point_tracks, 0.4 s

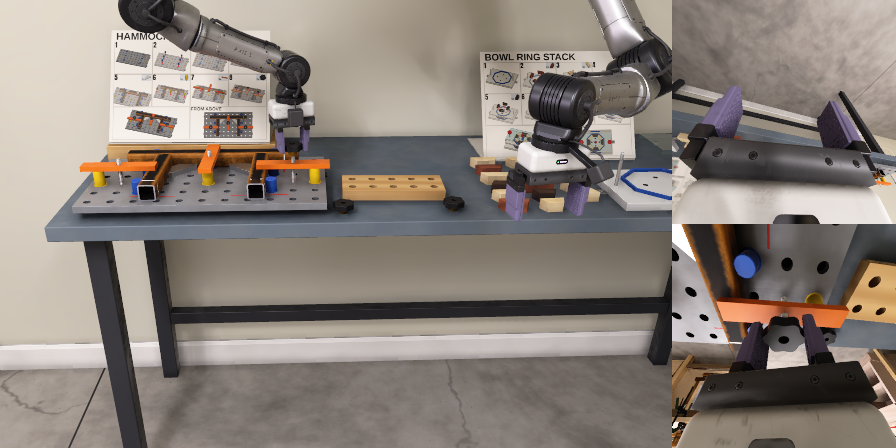R -100 -182 1448, 0 90 44, 95 -13 27, 44. L 333 -27 1007, 0 90 44, -98 9 -18, 94. Base. Camera 593, 0 -90 -44
0: (289.9, 92.2, 1.395)
1: (277.9, 145.3, 1.439)
2: (304.9, 142.6, 1.456)
10: (555.3, 133.8, 0.955)
11: (510.5, 209.0, 0.997)
12: (576.2, 203.2, 1.017)
base: (0.000, 0.000, 0.000)

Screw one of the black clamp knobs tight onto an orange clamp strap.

0: (290.4, 98.8, 1.401)
1: (280.4, 151.3, 1.446)
2: (303.3, 149.0, 1.461)
10: (555.4, 133.8, 0.955)
11: (510.6, 209.0, 0.996)
12: (576.3, 203.2, 1.017)
